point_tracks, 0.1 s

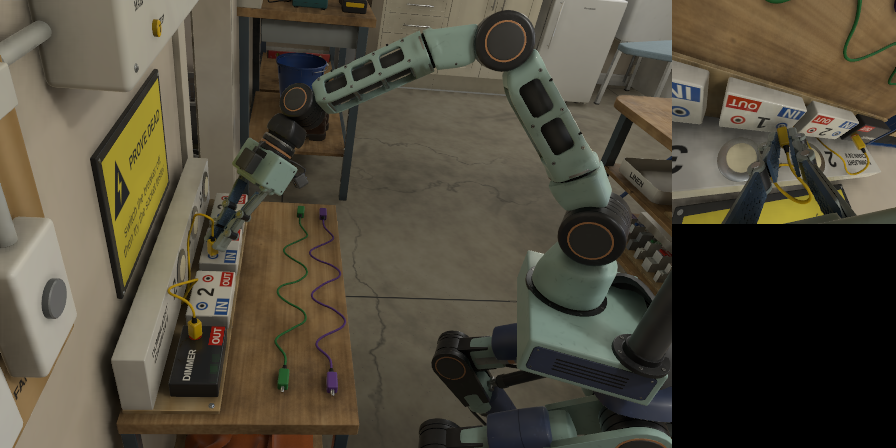R -212 24 934, -55 84 4, 68 47 -57, 15. Base. Camera 645, 10 -82 -57
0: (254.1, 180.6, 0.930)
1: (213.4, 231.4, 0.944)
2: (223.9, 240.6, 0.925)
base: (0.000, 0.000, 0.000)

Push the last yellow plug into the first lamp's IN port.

0: (253.5, 189.8, 0.941)
1: (216.0, 242.1, 0.952)
2: (221.9, 247.4, 0.940)
